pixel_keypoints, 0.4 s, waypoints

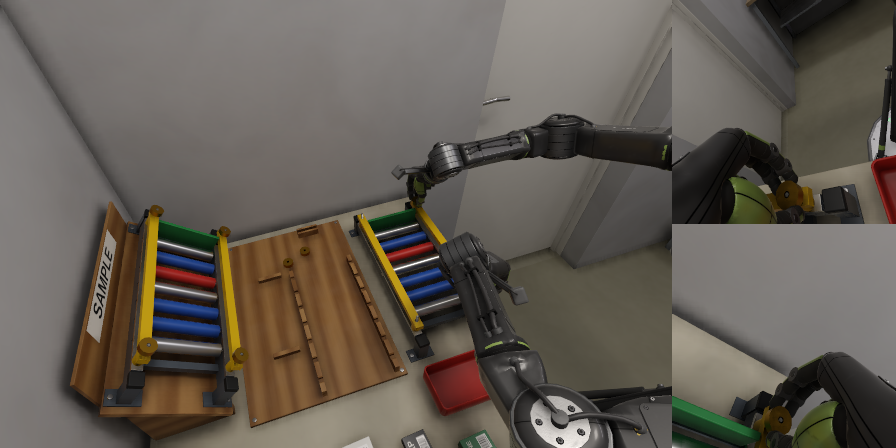R 224 -68 1035, 6 72 70, -15 -68 72, 17, tips 14 31 124, 25 63 125, 6 63 125, -10 41 57, -22 41 51. L 320 152 803, 7 72 69, -79 47 -40, 17, tips 16 -31 124, 24 -64 125, 5 -62 124, -10 -41 57, -22 -41 52. Base. Camera 782, -6 -72 -70

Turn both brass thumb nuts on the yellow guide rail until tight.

R583408500579465505578458495t505526489i497486495m500486494r500501499l500500500 L660549500642604509652602491t502469487i497518493m500515493r499499498l500499499 B500500500
